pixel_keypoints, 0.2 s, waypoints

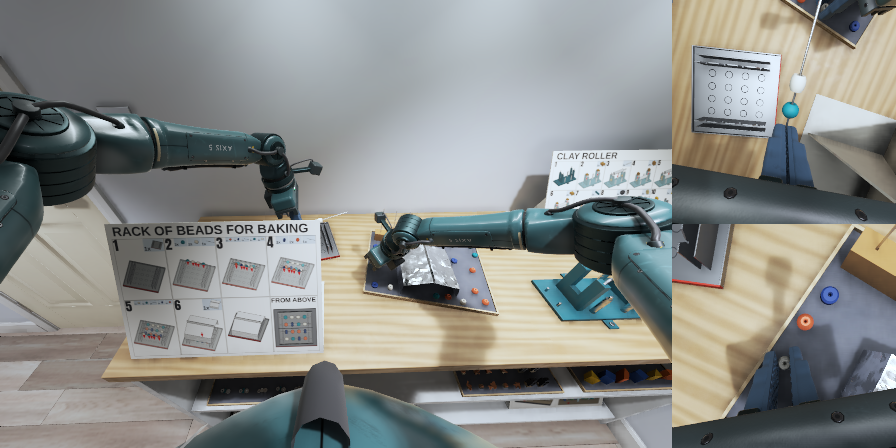R 112 117 706, -22 48 85, 81 -39 43, 13. L -95 1 619, 21 72 66, 12 66 -74, 0. Base. Camera 574, 0 -76 -65

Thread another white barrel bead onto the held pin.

R554530490534558494540552489 L445442500462501505462496495 B500500500
